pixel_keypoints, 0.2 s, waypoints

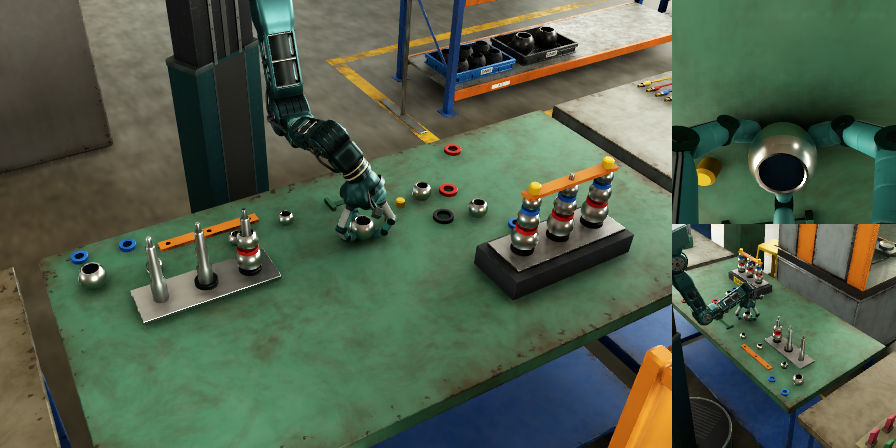R 57 19 1560, 0 79 62, -98 -13 17, 47, tips 0 -32 144, 27 16 138, -27 16 138. Base. Camera 1806, 0 -79 -62

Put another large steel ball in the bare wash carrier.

R525431487536500488513495487t500508497i488493495m511494495 B500500500
